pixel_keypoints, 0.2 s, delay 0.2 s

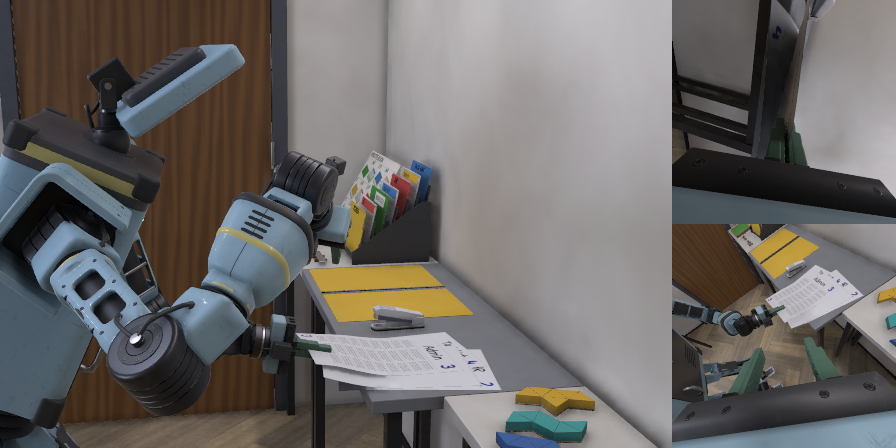R -32 44 1270, 5 48 88, 97 18 -15, 56. L -23 263 1656, 97 17 19, 21 -96 -18, 2. Base. Camera 641, 1 -98 -21

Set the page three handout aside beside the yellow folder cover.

R473485500464535498494544502 L448596489503623492497640492 B500500500
